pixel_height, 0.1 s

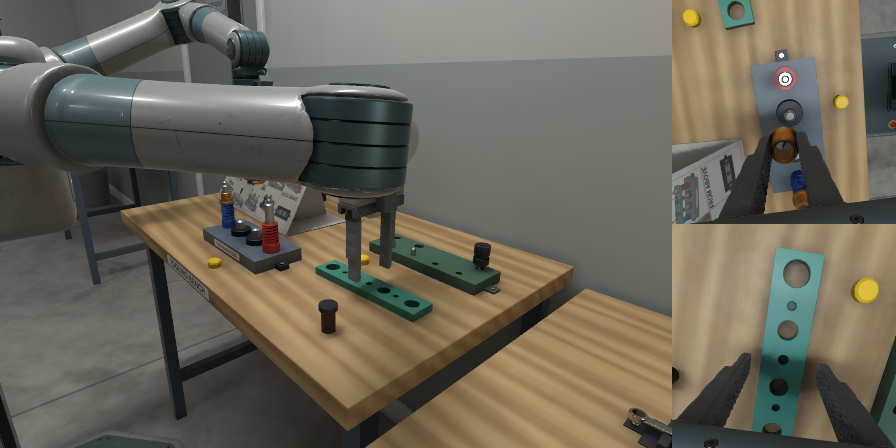R 65 348 743, 0 100 0, 74 0 68, 76. L -181 207 940, -1 100 1, -77 0 -64, 29. Base. Camera 399, 0 33 94, 100 0 0

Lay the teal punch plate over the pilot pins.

R369267050 L265181185499500499471 B500500500
